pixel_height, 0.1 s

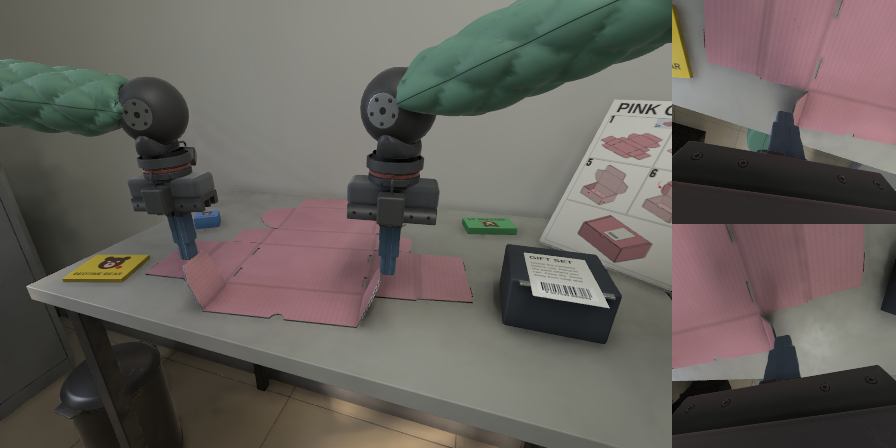R 65 244 429, -3 100 1, 98 3 -20, 0. L -240 244 490, 3 100 -1, 98 -3 -19, 0. Base. Camera 321, -1 39 92, 100 3 0

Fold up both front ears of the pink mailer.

R362264074502500509501 L208253073498500491500 B500500500
